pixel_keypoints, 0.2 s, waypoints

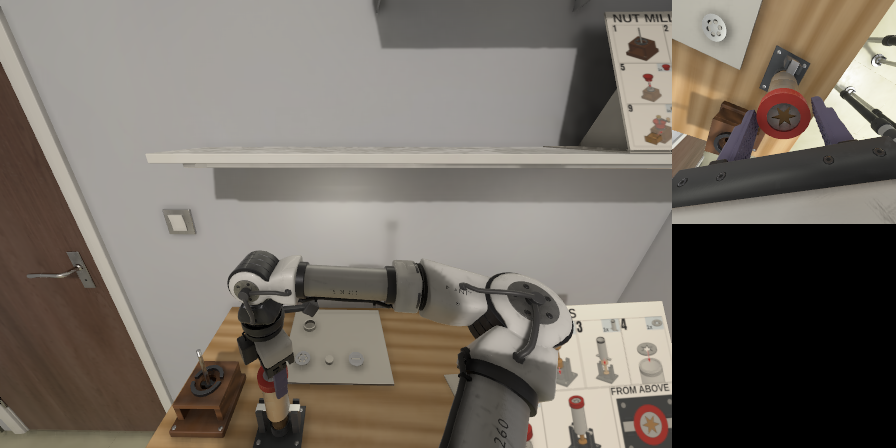R -122 289 431, 1 93 38, 62 29 -73, 64. Base. Camera 606, 0 -93 -38

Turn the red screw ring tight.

R429652499420709468454736536 B500500500
